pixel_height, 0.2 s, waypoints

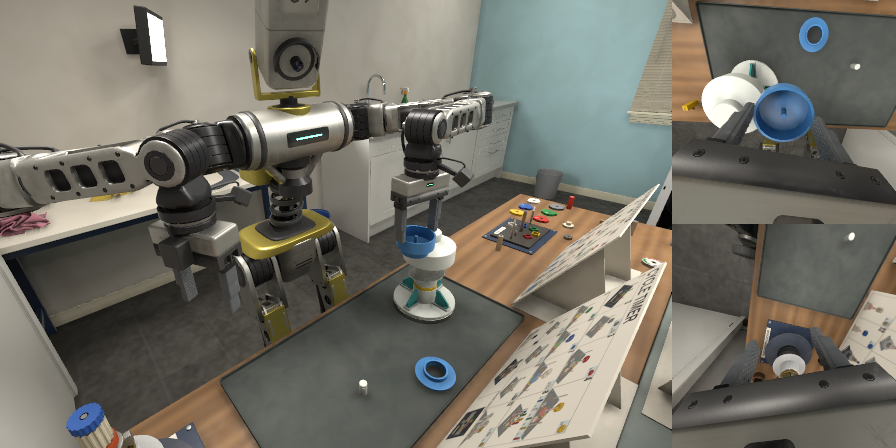R -196 303 382, 0 100 0, 93 0 -38, 70. L 158 315 598, 1 100 -1, -86 0 -51, 78. Base. Camera 578, -1 44 90, 100 3 0

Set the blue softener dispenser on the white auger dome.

R209296274500500500500 L425210289501500500490 B500500500
